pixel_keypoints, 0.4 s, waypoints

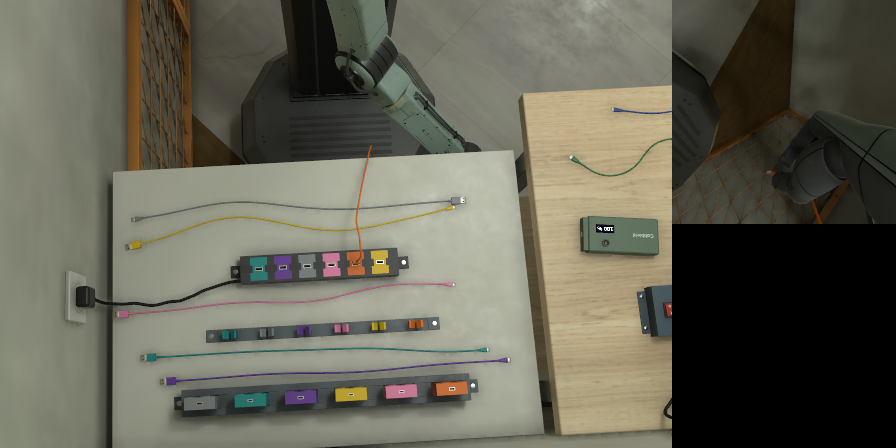R 81 -82 1776, -87 -25 43, -11 94 33, 0, tips 20 45 148, 23 63 150, 8 52 78, -14 49 70. Base. Camera 2269, 0 -20 -98

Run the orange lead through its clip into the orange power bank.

R583429468543414487541426483t502515495i502484494m500502498r500502497 B500500500
